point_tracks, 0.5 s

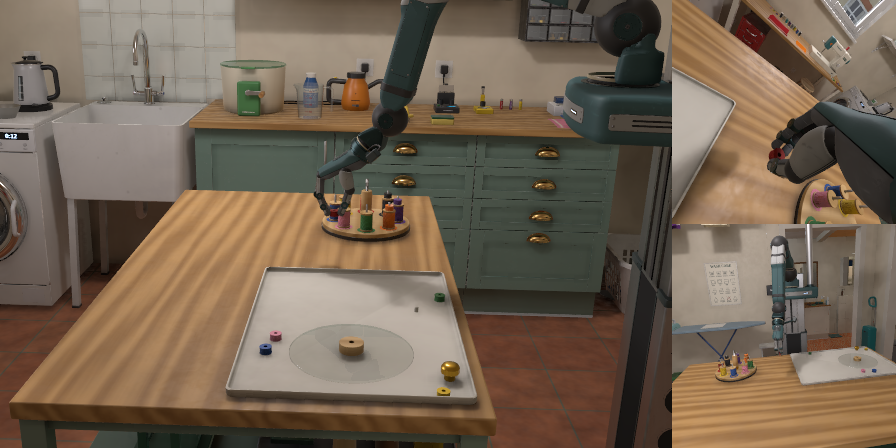R -5 -32 1695, -2 95 30, -94 -12 31, 13, tips 15 30 124, 24 58 125, 6 59 125. Base. Camera 1469, 2 -95 -31
0: (334.1, 154.6, 1.659)
1: (339.9, 209.2, 1.690)
2: (325.6, 207.4, 1.700)
3: (0.015, 0.030, 0.124)
4: (0.024, 0.058, 0.125)
5: (0.006, 0.059, 0.125)
base: (0.000, 0.000, 0.000)

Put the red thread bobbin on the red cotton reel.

0: (348.8, 134.8, 1.768)
1: (351.0, 186.2, 1.801)
2: (343.6, 184.9, 1.810)
3: (0.016, 0.040, 0.122)
4: (0.023, 0.055, 0.123)
5: (0.006, 0.054, 0.123)
